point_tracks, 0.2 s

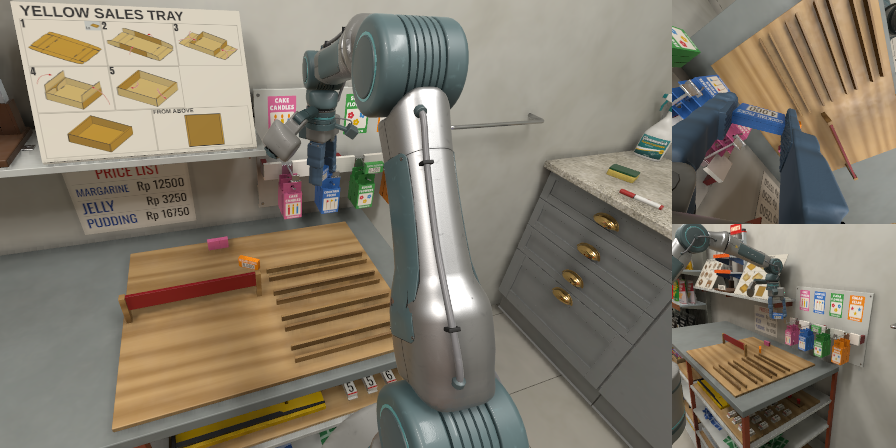R -46 -108 900, -8 82 57, -43 49 -76, 56. Base. Camera 1507, 7 -82 -57
0: (318.7, 130.3, 0.831)
1: (323.0, 172.0, 0.929)
2: (308.0, 184.6, 0.871)
base: (0.000, 0.000, 0.000)

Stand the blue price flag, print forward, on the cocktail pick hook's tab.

0: (333.9, 122.5, 0.860)
1: (338.9, 164.6, 0.954)
2: (321.2, 174.1, 0.905)
